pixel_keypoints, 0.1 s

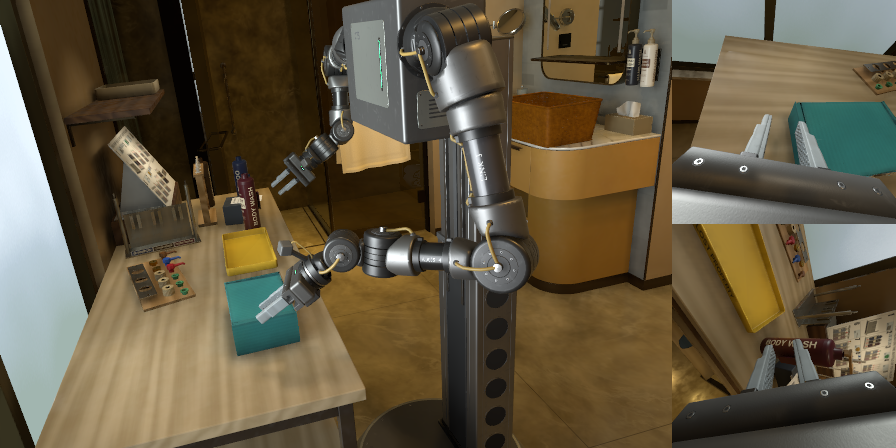R -196 -123 1755, -76 65 8, -63 -70 -33, 26. L -146 179 1061, -76 61 21, 0 -34 94, 34. Base. Camera 641, -9 -93 -35

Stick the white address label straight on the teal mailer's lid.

R464404529442444531433430531 L464572492426623486424630516 B500500500
